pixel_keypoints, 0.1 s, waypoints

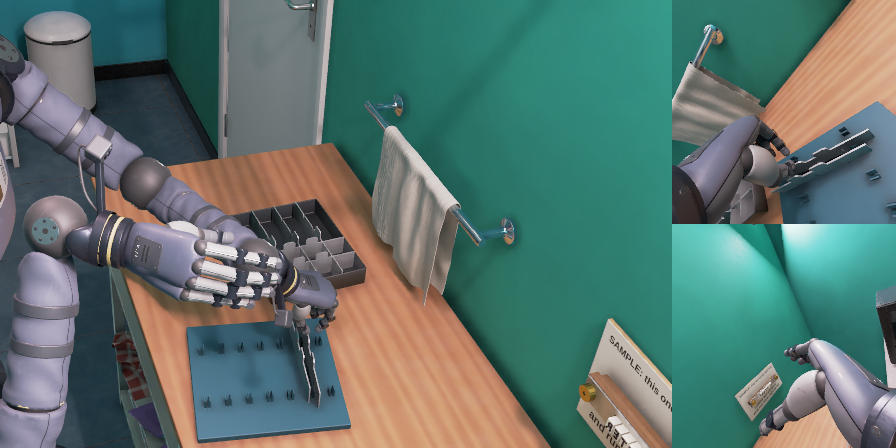R -105 34 1097, 82 7 57, 53 28 -80, 96, tips 15 -12 123, 21 106 124, 4 106 125, -13 107 122, -28 104 102. L -41 183 1645, -10 66 74, -95 16 -27, 1, tips 15 -35 124, 16 -59 125, 7 -44 74, -10 -40 66, -21 -39 60. Base. Camera 1227, 8 -80 -60

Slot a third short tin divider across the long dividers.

R316532500 L481592501471655501480653500t500499500i501501500m500500500r500500500l500500500 B500500500
